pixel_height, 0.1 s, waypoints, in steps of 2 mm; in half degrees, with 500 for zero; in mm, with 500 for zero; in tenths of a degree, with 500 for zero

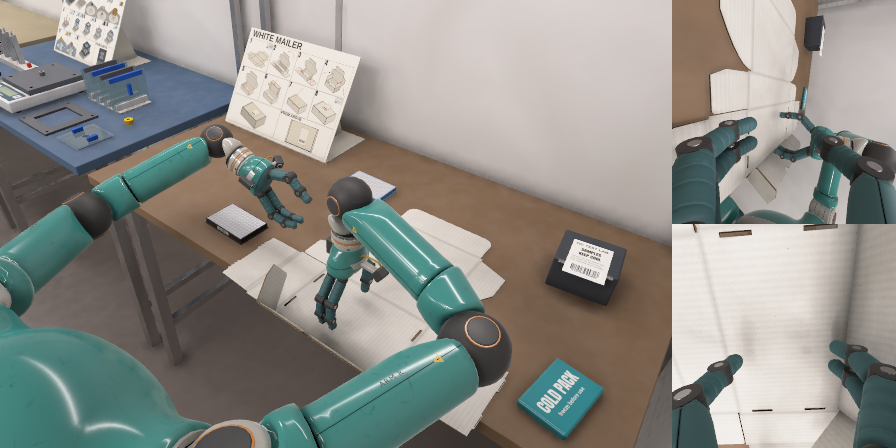R 30 687 664, 1 100 1, -64 1 -77, 95, tips 0 -55 145, 12 57 146, -12 57 146. L -69 607 848, 77 40 -50, 33 -92 -23, 59, tips 0 39 146, 12 -37 147, -12 -37 146. Base. Camera 1577, 1 60 80, 100 -1 0

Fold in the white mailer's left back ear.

R343310435512500490498t500499500i500498500m500497500 L309217457499489498499t500500500i500500500m500499500 B500500500
